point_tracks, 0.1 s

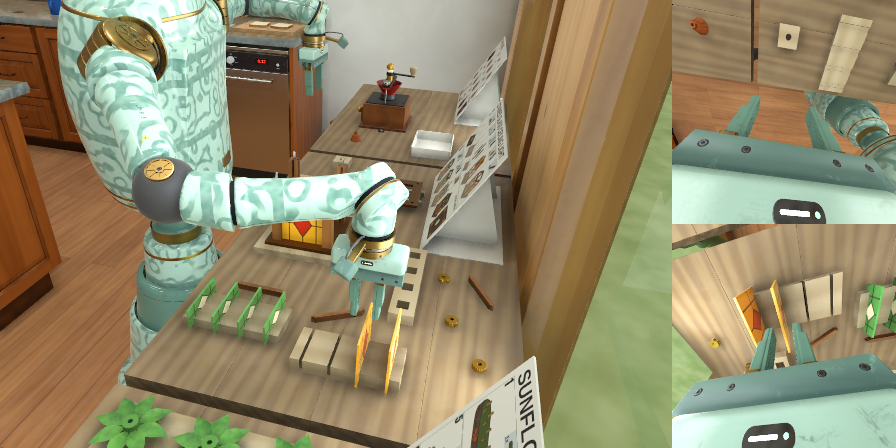R 48 136 823, -4 85 52, -96 -17 21, 24. L -64 -403 1507, -1 85 52, -34 49 -81, 64. Base. Camera 1468, 3 -86 -51
0: (370.0, 245.9, 0.761)
1: (378.0, 310.2, 0.819)
2: (351.2, 304.6, 0.828)
10: (312.8, 44.9, 1.445)
11: (307.9, 90.9, 1.473)
12: (318.5, 83.1, 1.541)
base: (0.000, 0.000, 0.000)

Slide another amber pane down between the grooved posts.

0: (370.3, 248.6, 0.761)
1: (378.7, 313.0, 0.818)
2: (351.9, 307.5, 0.828)
10: (312.8, 44.9, 1.445)
11: (307.8, 90.9, 1.473)
12: (318.4, 83.2, 1.541)
